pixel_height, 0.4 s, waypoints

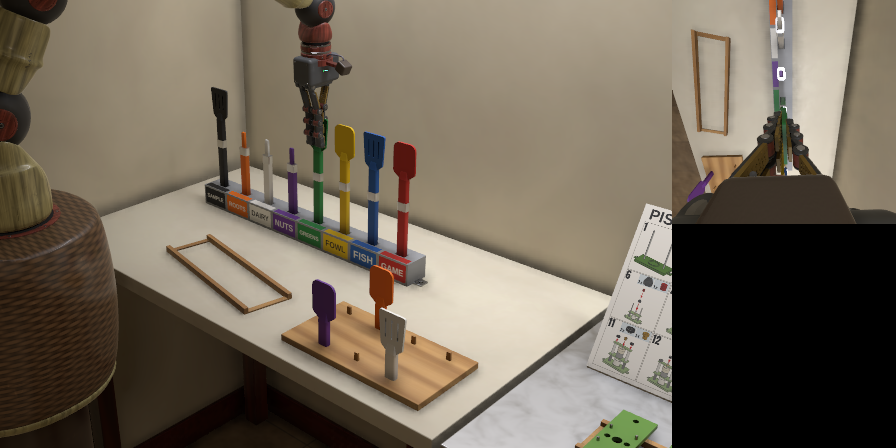R -39 640 1851, 1 100 -1, 67 0 75, 4. Base. Camera 889, 0 42 91, 100 0 0

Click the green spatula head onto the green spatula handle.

R316144230500500500496
